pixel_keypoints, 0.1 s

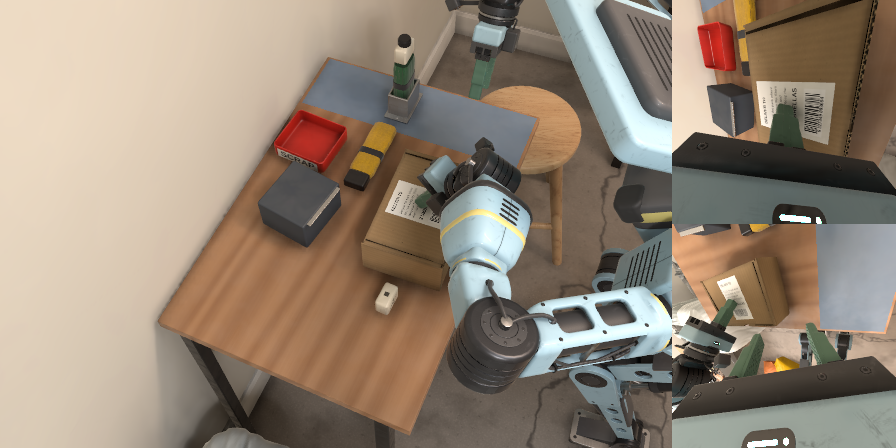R 263 -251 1315, -12 85 52, 39 -44 81, 60. L 159 -43 1305, -39 15 91, 65 74 16, 0. Base. Camera 1944, -7 -54 -84

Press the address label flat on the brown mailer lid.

R657197501 L622450506589474506583462506 B500500500
